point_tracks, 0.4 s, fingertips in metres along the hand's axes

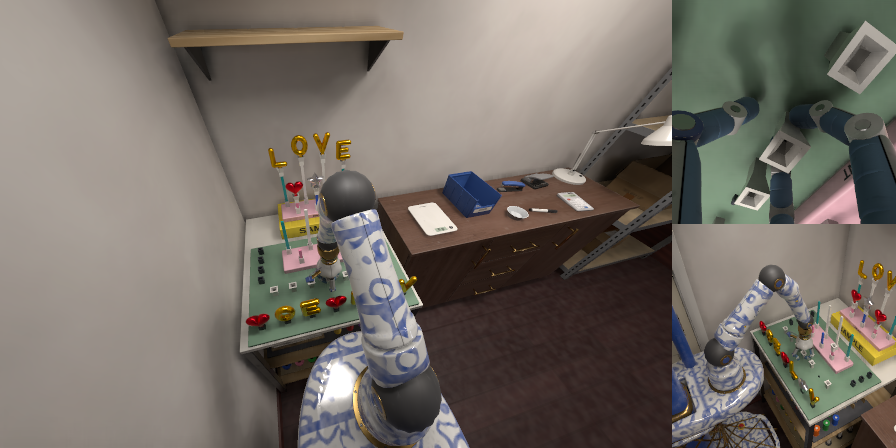R -25 225 879, 0 71 71, -23 -69 69, 26, tips 0 -31 147, 15 5 143, -15 5 142. Base. Head -14 45. Camera 814, 0 -71 -71
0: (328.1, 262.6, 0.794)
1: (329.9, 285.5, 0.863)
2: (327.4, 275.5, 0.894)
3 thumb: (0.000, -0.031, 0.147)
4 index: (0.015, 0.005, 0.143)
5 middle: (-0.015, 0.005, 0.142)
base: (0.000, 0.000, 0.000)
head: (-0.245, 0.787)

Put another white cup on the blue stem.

0: (326.6, 249.2, 0.761)
1: (328.4, 272.6, 0.835)
2: (326.7, 265.9, 0.856)
3 thumb: (0.000, -0.031, 0.146)
4 index: (0.001, 0.002, 0.136)
5 middle: (-0.001, 0.001, 0.135)
